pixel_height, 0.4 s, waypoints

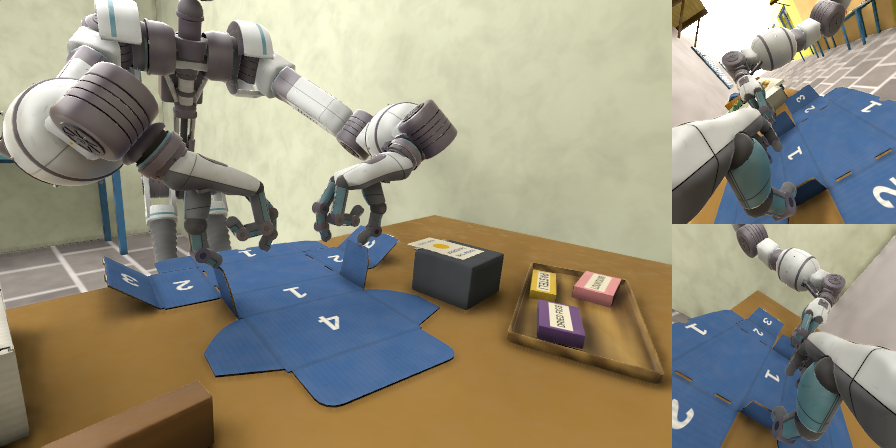R -139 185 552, 17 98 10, 82 -20 53, 36, tips 21 20 144, 22 99 146, 8 54 93. L 24 186 659, -17 98 -12, 83 21 52, 37, tips 21 -20 143, 22 -99 146, 8 -55 93. Base. Camera 276, 1 24 97, 100 -4 0

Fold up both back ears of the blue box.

R212271067501503499504t502496501i500500500m500500500 L364245068500497502504t502504502m500500499 B500500500
